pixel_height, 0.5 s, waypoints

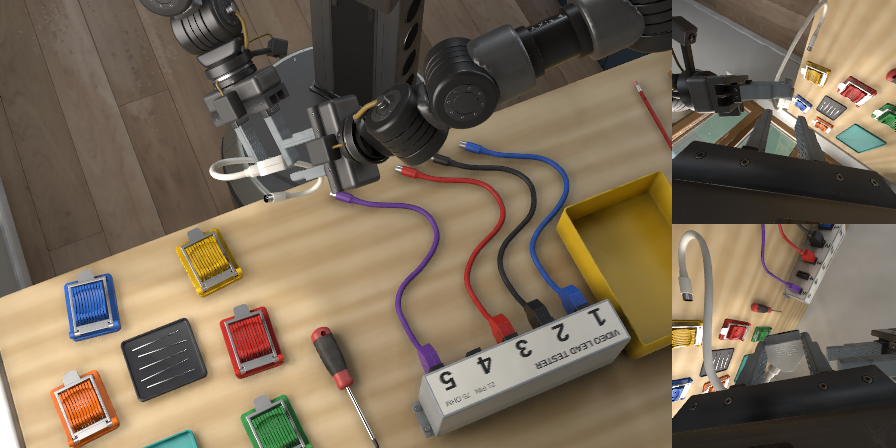R -105 1143 650, 42 61 -67, 73 -67 -15, 46. L -73 1082 616, -65 73 21, 28 49 -83, 33. Camera 1417, -2 90 43, 100 2 0

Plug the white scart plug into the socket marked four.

R275158274500500500490 L296157336
